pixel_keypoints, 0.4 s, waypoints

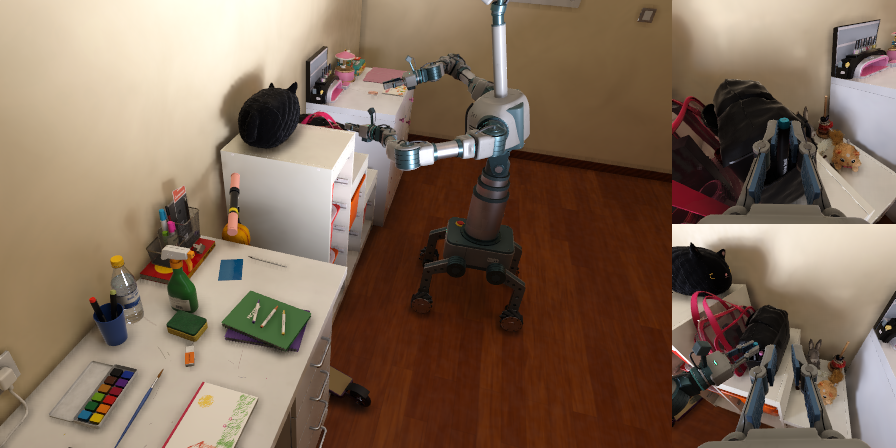R 233 -641 2251, -97 22 14, -2 -57 82, 19. L 62 -450 2249, -74 -32 60, 67 -22 71, 14. Base. Camera 1053, 4 -82 -58

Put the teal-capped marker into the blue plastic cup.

R575282500 L536338485517331484514331488 B500500500
